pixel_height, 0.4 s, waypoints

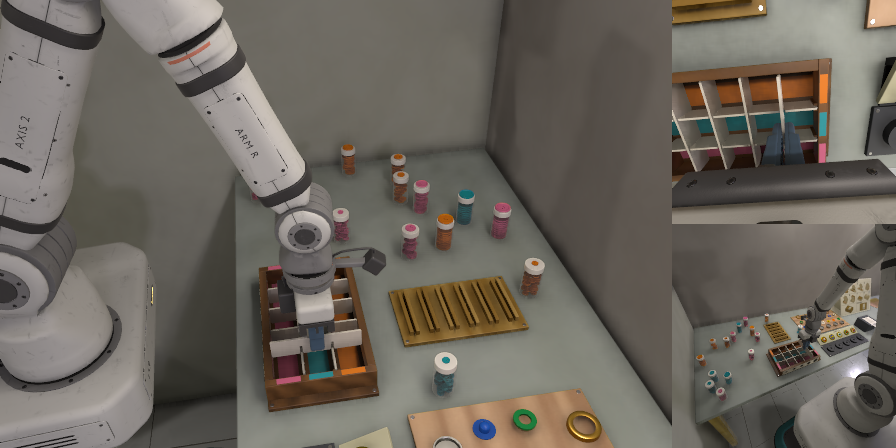R -59 653 566, 0 100 0, 14 0 -99, 2. Base. Camera 704, -3 61 79, 100 5 0

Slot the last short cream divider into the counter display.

R316346034500500500498
